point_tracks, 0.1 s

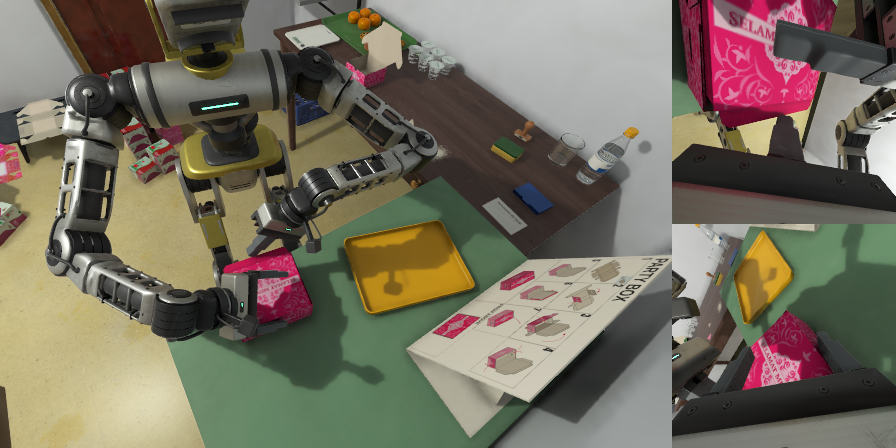R -112 152 664, 65 7 76, -1 100 -8, 88. L -179 57 712, -69 61 39, -59 -18 -78, 0. Base. Camera 1570, 7 -56 -82
0: (226.2, 305.4, 0.573)
1: (280.1, 271.2, 0.669)
2: (278.8, 325.3, 0.660)
10: (287.8, 215.1, 0.666)
11: (248.8, 248.6, 0.704)
12: (256.1, 249.7, 0.720)
base: (0.000, 0.000, 0.000)

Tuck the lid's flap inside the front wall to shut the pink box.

0: (226.3, 305.4, 0.573)
1: (280.1, 271.2, 0.669)
2: (278.8, 325.2, 0.660)
10: (287.9, 217.9, 0.675)
11: (249.5, 251.0, 0.714)
12: (256.7, 252.0, 0.729)
